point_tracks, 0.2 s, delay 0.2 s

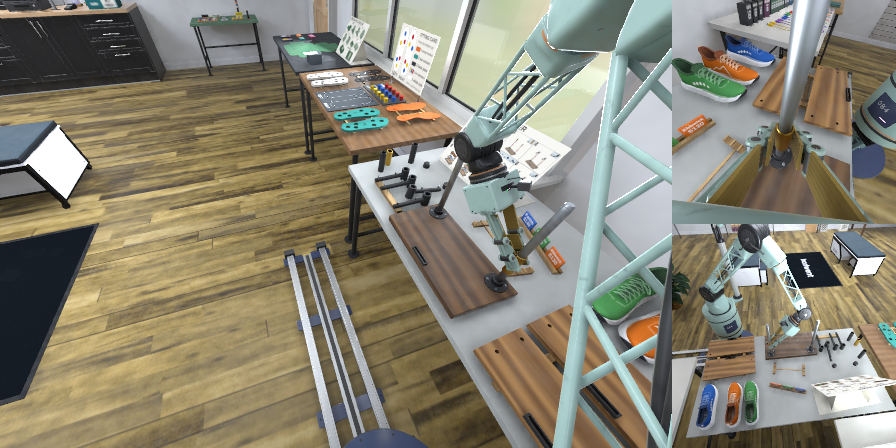R 496 98 686, 38 92 12, -84 40 -36, 28. Base. Head 37 48. Camera 731, 0 -67 -74
0: (501.8, 218.7, 0.672)
1: (519.9, 254.8, 0.695)
2: (509.8, 262.6, 0.677)
base: (0.000, 0.000, 0.000)
head: (0.651, 0.836)

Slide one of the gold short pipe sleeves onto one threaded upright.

0: (494.0, 229.6, 0.704)
1: (508.2, 266.0, 0.723)
2: (504.1, 269.2, 0.716)
head: (0.649, 0.837)
